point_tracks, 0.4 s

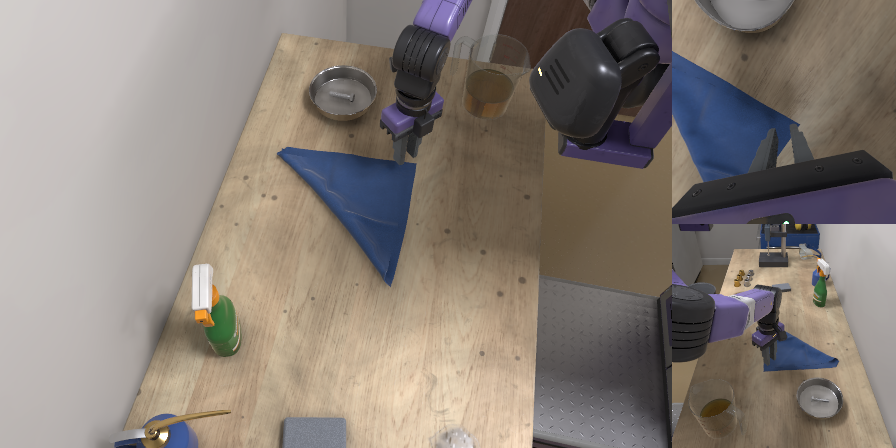R 140 -142 1135, 1 51 86, 83 -48 28, 22. Camera 950, -1 -52 -86
0: (411.0, 112.0, 1.033)
1: (396.3, 157.3, 1.130)
2: (412.9, 148.0, 1.141)

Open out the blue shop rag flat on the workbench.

0: (406.0, 124.4, 1.057)
1: (393.0, 167.7, 1.154)
2: (407.6, 158.6, 1.165)
